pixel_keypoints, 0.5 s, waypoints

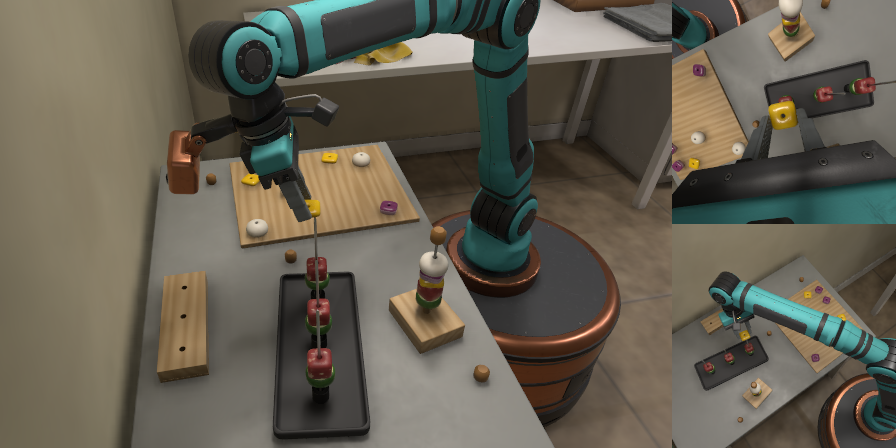R -48 -30 748, 32 73 61, 5 63 -78, 35. Camera 660, 0 -78 -63

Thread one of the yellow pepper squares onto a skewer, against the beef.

R443400536473482529473513536
